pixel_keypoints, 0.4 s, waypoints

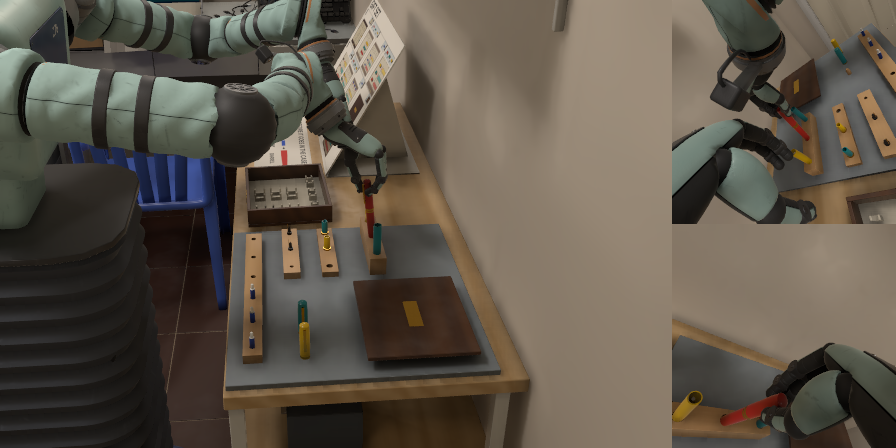R 50 -57 1195, 9 86 50, 89 15 -42, 5, tips 14 28 104, 21 47 105, 6 43 105. L -13 -155 1294, 1 87 49, -57 -39 72, 43, tips 13 -11 104, 20 -67 105, 5 -67 105. Base. Camera 661, 0 -88 -48

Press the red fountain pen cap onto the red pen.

R525342502524446501537448502t500503499i499498500m500498500 L492261500483355499502371502t500500500i500500500m500500500 B501501500
